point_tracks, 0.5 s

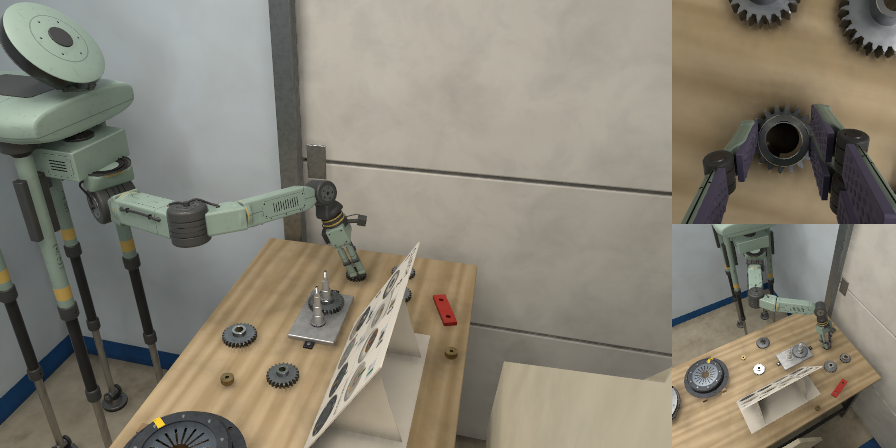R 58 116 1627, 41 81 41, -7 48 -87, 40. Base. Camera 925, -2 -88 -48
0: (338.2, 229.5, 1.577)
1: (355.8, 258.0, 1.653)
2: (354.9, 269.3, 1.601)
base: (0.000, 0.000, 0.000)

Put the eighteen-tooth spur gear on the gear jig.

0: (337.5, 220.2, 1.558)
1: (355.1, 250.7, 1.628)
2: (354.3, 259.5, 1.587)
